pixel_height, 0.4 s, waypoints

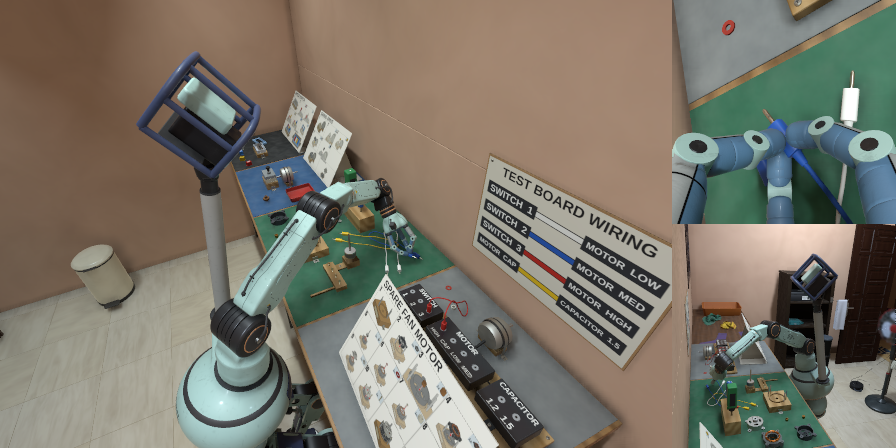R 192 847 947, 38 74 -55, -70 62 35, 5, tips 0 -7 141, 12 4 143, -11 3 143. Base. Camera 899, -5 59 80, 100 9 0

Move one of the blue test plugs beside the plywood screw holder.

R408247071501499501495t500501499i490498495m510498496 B499500500
